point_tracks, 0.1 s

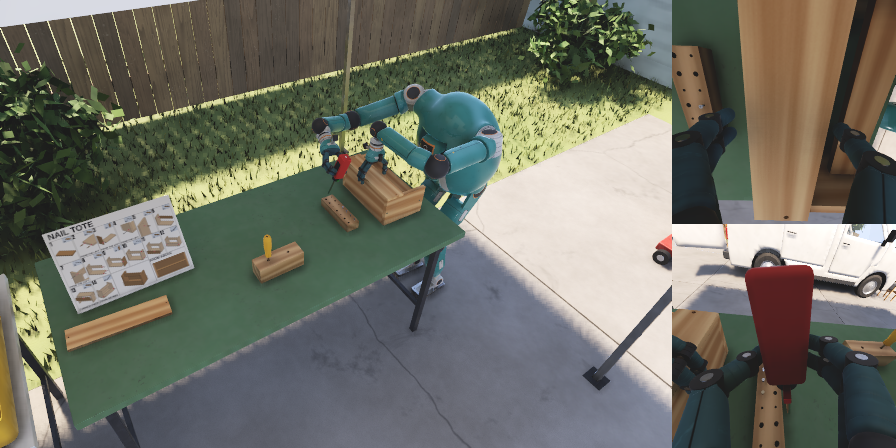R 13 -222 1890, 35 87 -35, -84 13 -53, 35, tips 0 -25 145, 12 27 146, -12 27 147. L 163 -215 2012, -5 73 68, 85 -33 41, 108, tips 0 64 146, 12 -61 147, -12 -62 147. Base. Camera 1359, 5 -73 -68
0: (328.0, 146.4, 1.931)
1: (343.5, 169.3, 1.904)
2: (332.5, 170.1, 1.875)
3: (0.000, -0.025, 0.145)
4: (0.012, 0.027, 0.146)
5: (-0.012, 0.027, 0.147)
10: (374.7, 152.1, 1.930)
11: (383.4, 170.5, 2.038)
12: (359.8, 178.8, 1.985)
13: (0.000, 0.064, 0.146)
14: (0.012, -0.061, 0.147)
15: (-0.012, -0.062, 0.147)
base: (0.000, 0.000, 0.000)

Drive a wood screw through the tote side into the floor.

0: (330.7, 149.2, 1.935)
1: (345.8, 170.2, 1.893)
2: (337.2, 171.6, 1.875)
3: (0.000, 0.013, 0.124)
4: (0.012, -0.007, 0.133)
5: (-0.012, -0.008, 0.133)
10: (374.8, 152.1, 1.930)
11: (383.5, 170.5, 2.039)
12: (359.8, 178.8, 1.986)
13: (0.000, 0.065, 0.146)
14: (0.012, -0.062, 0.147)
15: (-0.012, -0.061, 0.147)
